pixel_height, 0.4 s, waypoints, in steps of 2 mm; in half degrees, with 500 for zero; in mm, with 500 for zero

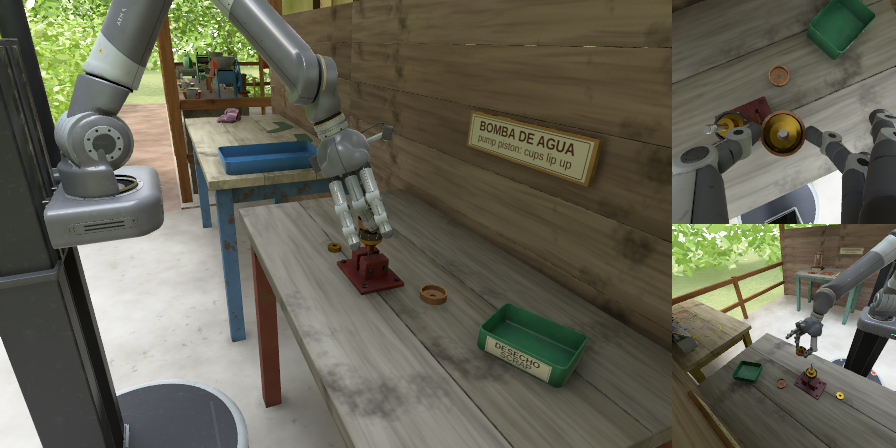R 72 315 774, 42 91 -3, -8 0 -100, 53, tips 0 -41 176, 30 109 169, 0 36 178, -30 109 169. Camera 1334, 0 40 92, 100 -1 0

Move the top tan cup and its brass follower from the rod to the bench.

R367261471500511500486t500504500i500494503m500494498r500495502
